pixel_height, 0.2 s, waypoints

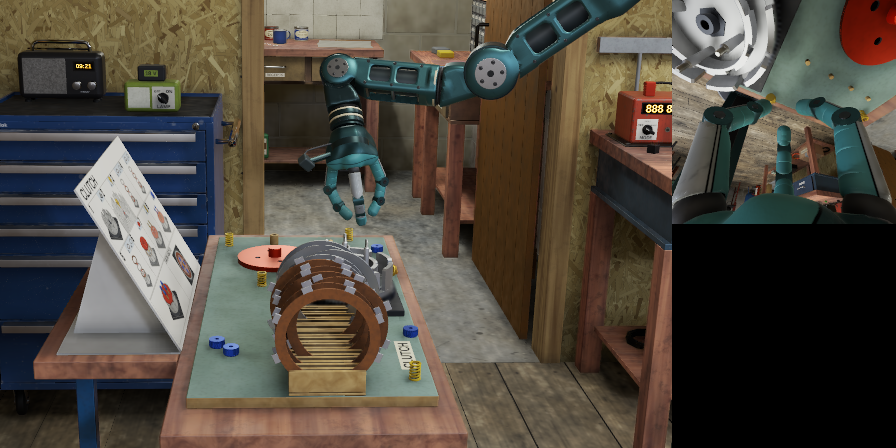R 51 460 1696, 16 98 9, -3 -9 100, 34, tips 0 -26 153, 22 13 153, -21 12 153. Base. Camera 597, 0 27 96, 100 -2 0

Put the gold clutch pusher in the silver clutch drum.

R355220118502463505503t500499500i502500500m499501500
